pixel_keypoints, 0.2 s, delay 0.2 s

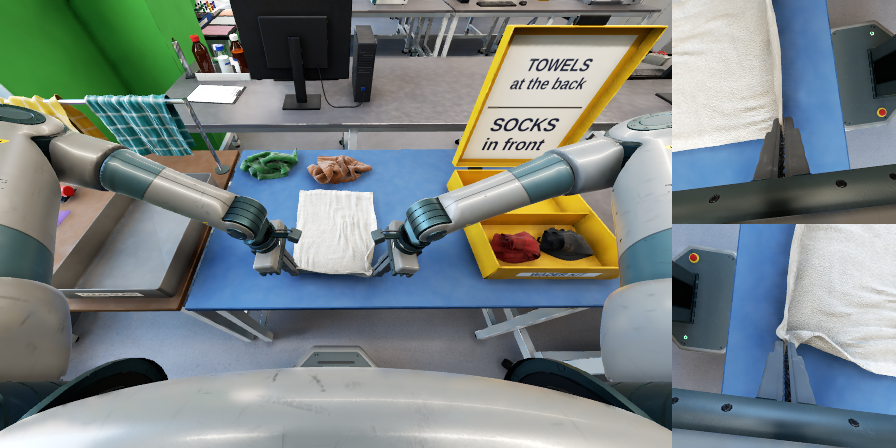R 123 136 651, -24 56 79, 1 -82 58, 4. L -121 135 653, 24 57 79, -1 81 -58, 3. Base. Head 0 54. Camera 653, 0 -58 -81

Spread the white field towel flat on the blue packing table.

R560566487541595493541587485 L438565487457594492457587485 B500500500
